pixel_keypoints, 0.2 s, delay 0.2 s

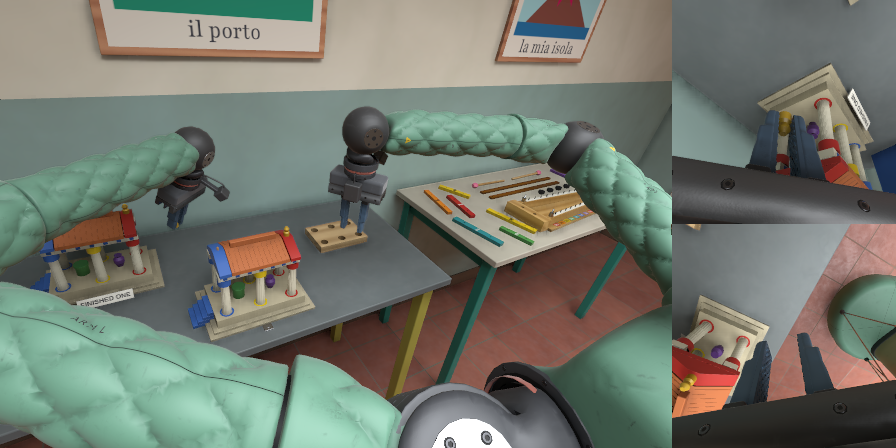R 36 0 810, -10 84 53, 93 27 -26, 27. L -380 -8 880, -42 70 58, -32 48 -82, 12. Camera 651, 9 -84 -53

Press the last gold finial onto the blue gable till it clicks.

R522424501 L364437402353499428360495416
